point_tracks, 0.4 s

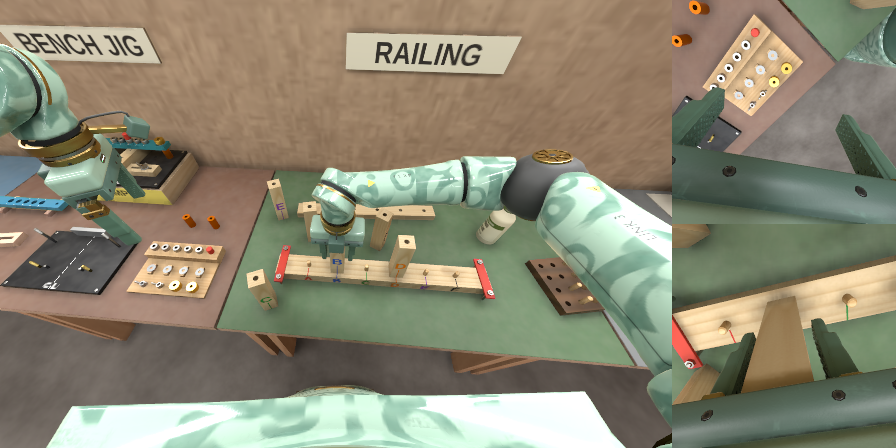R 4 75 573, 0 62 78, 100 6 -5, 53. L -360 -20 413, 0 63 77, 42 70 -57, 110. Base. Head -1 52. Camera 1417, 0 -62 -78
0: (336.8, 223.0, 0.479)
1: (321.9, 252.3, 0.575)
2: (351.3, 254.4, 0.571)
10: (73.6, 153.4, 0.320)
11: (129.0, 239.0, 0.376)
12: (135.1, 189.1, 0.450)
base: (0.000, 0.000, 0.000)
head: (-0.023, 0.899)

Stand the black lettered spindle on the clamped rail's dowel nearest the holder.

0: (337.0, 213.7, 0.457)
1: (321.3, 245.8, 0.552)
2: (352.1, 247.9, 0.549)
10: (73.8, 153.5, 0.320)
11: (129.2, 239.0, 0.376)
12: (135.2, 189.1, 0.450)
